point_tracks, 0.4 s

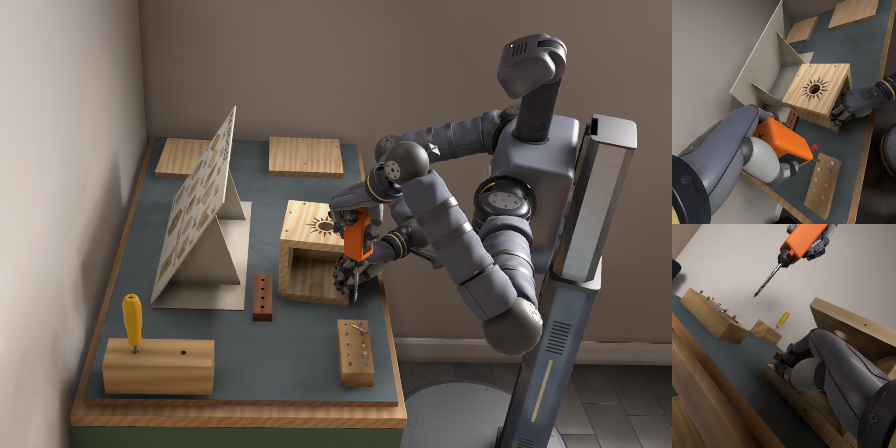R 24 139 1703, -62 78 -6, -44 -42 -79, 0, tips 14 52 121, 22 57 126, 3 55 126, -12 50 122, -28 49 109. L 38 20 1463, -2 83 55, 77 37 -52, 36, tips 15 -19 124, 23 -70 125, 6 -70 125, -10 -43 56, -22 -42 51. Base. Camera 1093, 8 -83 -55
0: (380.8, 243.9, 1.711)
1: (348.1, 289.5, 1.711)
2: (344.0, 286.2, 1.695)
3: (0.014, 0.052, 0.121)
4: (0.022, 0.057, 0.126)
5: (0.003, 0.055, 0.126)
6: (-0.012, 0.050, 0.122)
7: (-0.028, 0.049, 0.109)
10: (358.6, 177.4, 1.397)
11: (368.0, 239.7, 1.448)
12: (344.2, 228.2, 1.477)
13: (0.015, -0.019, 0.124)
14: (0.023, -0.070, 0.125)
15: (0.006, -0.070, 0.125)
16: (-0.010, -0.043, 0.056)
17: (-0.022, -0.042, 0.051)
base: (0.000, 0.000, 0.000)

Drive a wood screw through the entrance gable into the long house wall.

0: (379.0, 247.4, 1.713)
1: (347.0, 293.3, 1.715)
2: (342.8, 290.2, 1.699)
3: (0.016, 0.051, 0.122)
4: (0.021, 0.050, 0.124)
5: (0.004, 0.048, 0.124)
6: (-0.013, 0.048, 0.121)
10: (371.2, 195.4, 1.419)
11: (374.4, 254.0, 1.477)
12: (357.1, 244.7, 1.498)
13: (0.019, -0.054, 0.113)
14: (0.022, -0.053, 0.121)
15: (0.005, -0.053, 0.119)
17: (-0.021, -0.041, 0.051)
